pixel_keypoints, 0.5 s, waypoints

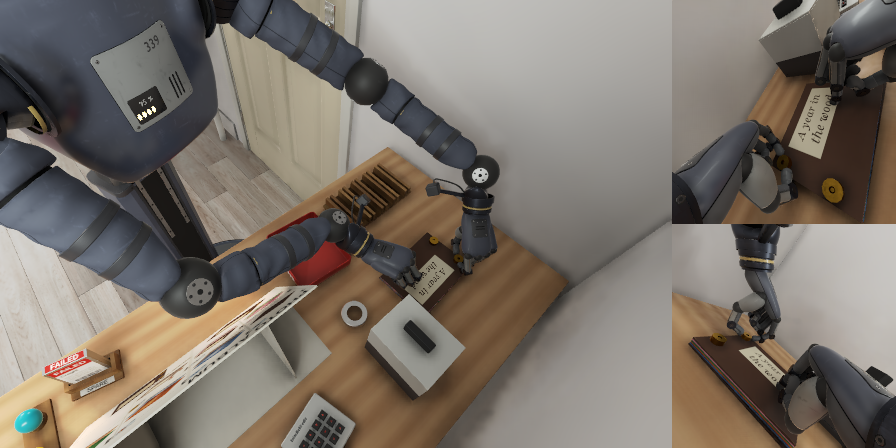R 170 123 798, 45 67 59, 79 2 -62, 0, tips 21 44 80, 17 51 125, 6 44 75, -10 40 66, -22 39 60. L 293 88 834, -3 56 83, -8 -83 56, 11, tips 18 -28 106, 17 -65 108, 7 -45 63, -10 -42 56, -22 -42 51. Base. Camera 743, 3 -57 -82

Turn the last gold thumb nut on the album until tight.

R553538515567585515574586516t500500500i501494497m500500500r500500500l500500500 L638513504613545502627560504t500503501i500495499m500501510r500501508l501503508 B500500500
